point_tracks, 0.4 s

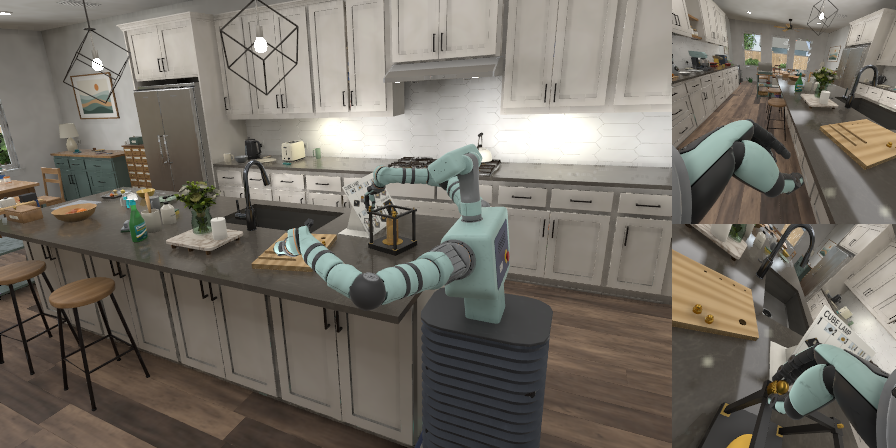R 164 -72 2065, 5 95 30, -47 -24 85, 12, tips 12 26 104, 20 51 105, 6 51 104. L -153 98 1452, 24 37 90, 96 3 -27, 13, tips 13 -21 104, 13 -58 106, 6 -37 62. Base. Camera 786, -6 -95 -31
0: (368.8, 183.1, 2.029)
1: (371.4, 208.6, 2.051)
2: (367.7, 207.1, 2.079)
3: (0.012, 0.026, 0.104)
4: (0.020, 0.051, 0.105)
5: (0.006, 0.051, 0.104)
10: (276.2, 240.3, 1.344)
11: (294.0, 252.5, 1.447)
12: (284.7, 252.0, 1.457)
13: (0.013, -0.021, 0.104)
14: (0.013, -0.058, 0.106)
15: (0.006, -0.037, 0.062)
base: (0.000, 0.000, 0.000)

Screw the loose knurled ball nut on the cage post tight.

0: (368.4, 183.3, 2.029)
1: (368.7, 208.5, 2.057)
2: (369.7, 207.3, 2.075)
3: (0.015, 0.035, 0.101)
4: (0.019, 0.045, 0.103)
5: (0.005, 0.048, 0.103)
10: (276.1, 240.5, 1.344)
11: (293.8, 252.6, 1.447)
12: (284.6, 252.1, 1.456)
14: (0.014, -0.057, 0.106)
